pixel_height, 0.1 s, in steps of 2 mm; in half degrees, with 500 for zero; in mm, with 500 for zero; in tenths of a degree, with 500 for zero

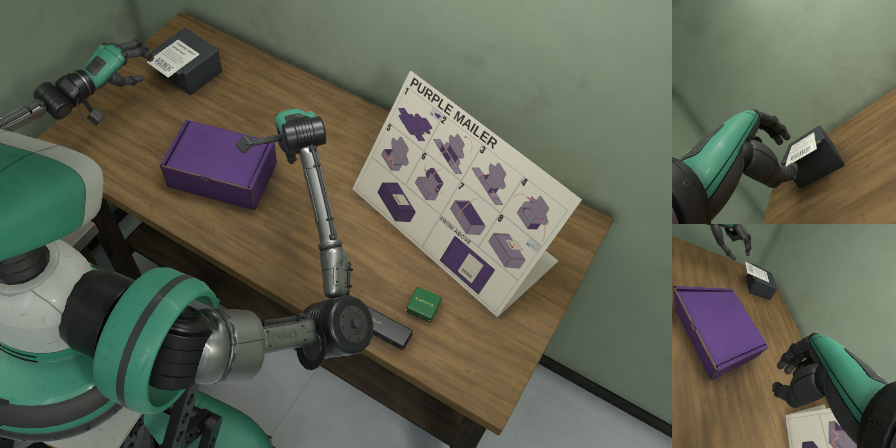R -96 1135 908, -1 100 7, -22 -7 97, 21, tips 14 29 124, 21 65 125, 4 64 125, -12 65 122, -28 67 109. L -445 1191 1197, 49 67 55, -44 74 -51, 38, tips 15 -20 124, 23 -74 125, 6 -74 125, -10 -40 66, -21 -39 60. Base. Camera 2103, 0 84 54, 100 0 0

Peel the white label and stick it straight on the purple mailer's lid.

R288150484500500500499t500500500i500499500m500499500r500499500l500499500 L141071449509499492496t500497500i500503500m500503500r500500499l501500499 B500500500
